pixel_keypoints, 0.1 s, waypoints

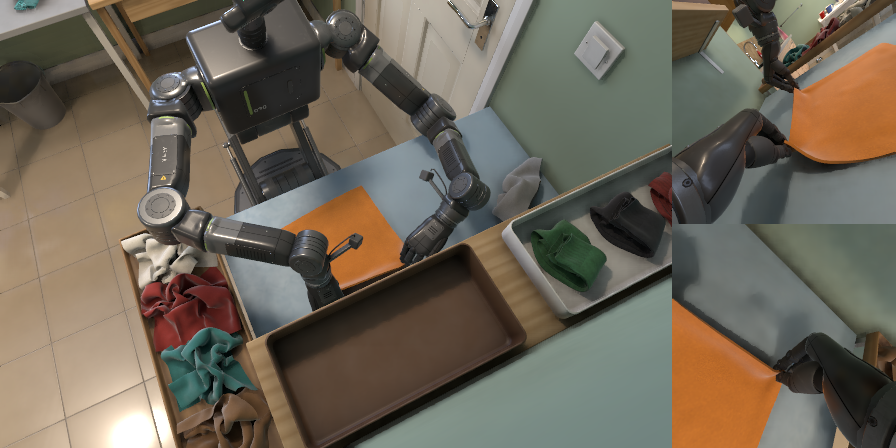R -13 174 1012, -10 16 98, 44 89 -10, 0, tips 15 45 124, 25 55 127, 2 47 126, -13 47 122, -28 49 109. L 180 82 1045, -21 59 78, 69 -48 54, 0, tips 14 -47 124, 16 -59 127, 4 -49 124, -12 -47 121, -28 -49 109. Base. Camera 1043, -3 -40 -92

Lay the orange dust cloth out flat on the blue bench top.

R508637497500626497503637498t504528486i494478491m503492495r500501500l500500500 L598534498580569498576575497t505469485i503521492m501506497r500499501l501499500 B499500500
